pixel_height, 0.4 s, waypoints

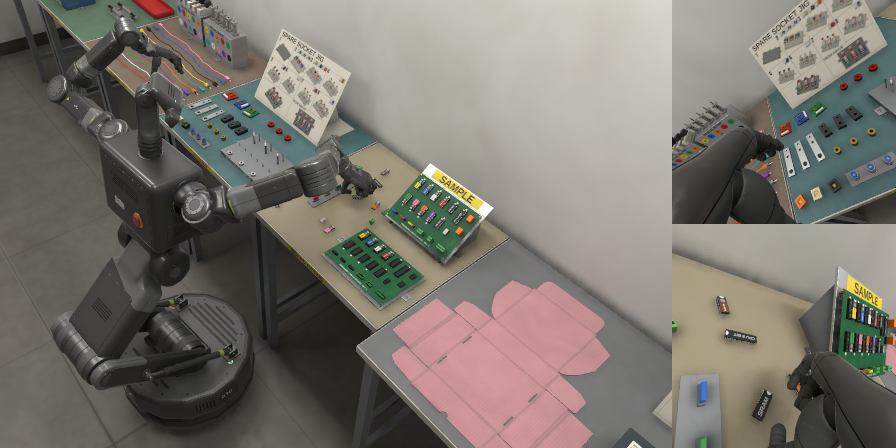R 140 1315 1469, 0 100 0, 100 0 0, 26, tips 16 18 107, 16 76 108, 7 43 74, -10 40 66, -21 39 60. L -551 1110 1837, 0 100 0, -70 0 -71, 96, tips 15 12 123, 21 -106 124, 4 -106 125, -13 -107 122, -28 -104 102. Base. Camera 1346, 3 70 71, 100 -5 0

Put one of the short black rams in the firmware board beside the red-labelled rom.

R357198000t500500500i500500500m500500500r500500499l500500500 L166075236500500500500
